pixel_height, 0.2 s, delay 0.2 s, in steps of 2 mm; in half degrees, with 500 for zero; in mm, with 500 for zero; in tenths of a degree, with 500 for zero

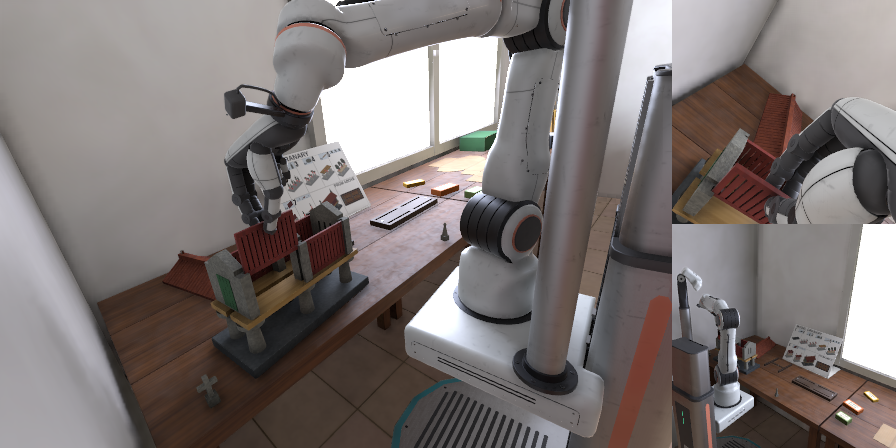R -152 195 524, -5 100 3, -76 -6 65, 0, tips 21 55 176, 33 76 178, 9 76 177, -14 60 80, -31 60 72. Base. Camera 1255, -5 38 92, 99 13 0

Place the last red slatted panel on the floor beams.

R268240512500500500499t502521492i498489496m499490495r500500500l501500500 B500500500
